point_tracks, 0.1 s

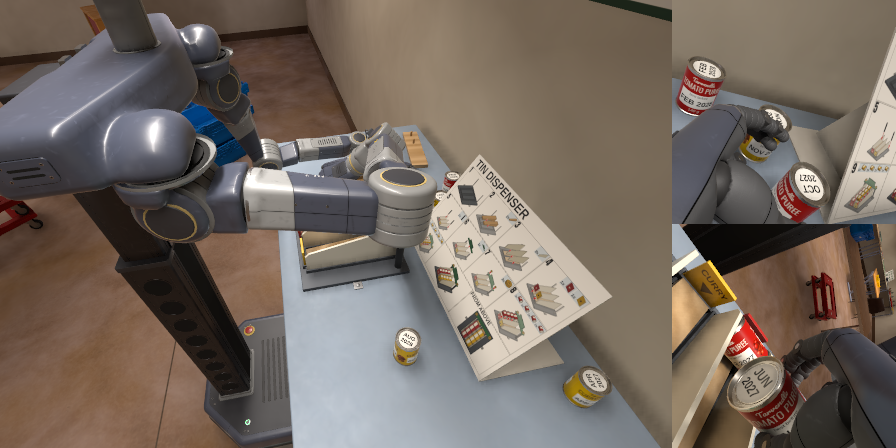R -4 -77 898, -1 33 95, -99 16 -7, 47, tips 16 12 124, 24 74 125, 6 74 125, -11 43 56, -22 42 51. L 219 -100 1001, 18 90 -40, -98 16 -9, 81, tips 15 1 124, 24 -95 125, 6 -95 125, -10 -40 66, -21 -39 60. Base. Camera 720, -5 -72 -69
0: (333.8, 174.6, 0.784)
1: (345.4, 193.1, 0.900)
2: (321.3, 196.8, 0.895)
3: (0.016, 0.012, 0.124)
4: (0.024, 0.074, 0.125)
5: (0.006, 0.074, 0.125)
6: (-0.011, 0.043, 0.056)
7: (-0.022, 0.042, 0.051)
10: (396.7, 158.1, 1.049)
11: (390.7, 192.7, 0.996)
12: (422.6, 187.8, 1.005)
13: (0.015, 0.001, 0.124)
14: (0.024, -0.095, 0.125)
15: (0.006, -0.095, 0.125)
16: (-0.010, -0.040, 0.066)
17: (-0.021, -0.039, 0.060)
base: (0.000, 0.000, 0.000)

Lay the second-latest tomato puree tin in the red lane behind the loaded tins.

0: (333.8, 179.2, 0.791)
1: (342.8, 196.7, 0.907)
2: (324.3, 199.9, 0.903)
3: (0.017, 0.036, 0.120)
4: (0.023, 0.062, 0.123)
5: (0.005, 0.063, 0.122)
6: (-0.010, 0.043, 0.056)
7: (-0.022, 0.042, 0.050)
10: (396.8, 158.2, 1.049)
11: (390.7, 192.7, 0.996)
12: (422.6, 187.9, 1.005)
